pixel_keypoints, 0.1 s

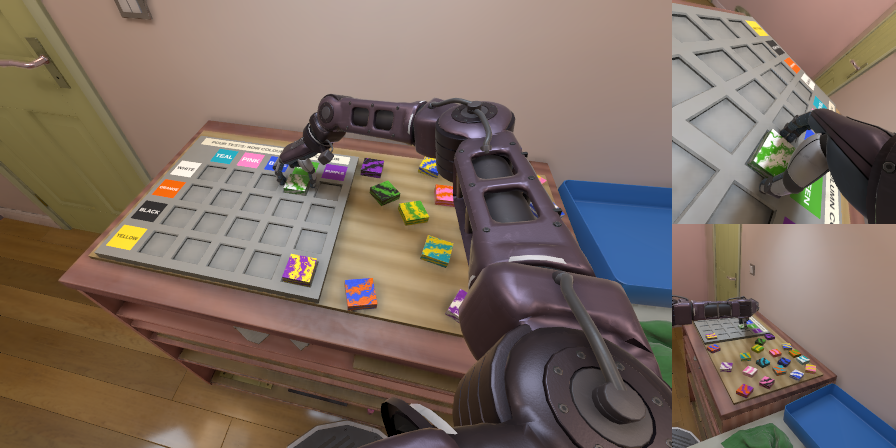R -91 -100 695, 0 65 76, -98 -16 14, 60, tips 13 2 104, 20 75 105, 5 75 105, -9 35 48, -18 34 44. Base. Head -31 50. Camera 1385, 0 -65 -76

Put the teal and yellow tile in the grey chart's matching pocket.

R453358475479431478442424480t500500500i500502500m500502500r500499504l501498503 B500500500 E500500
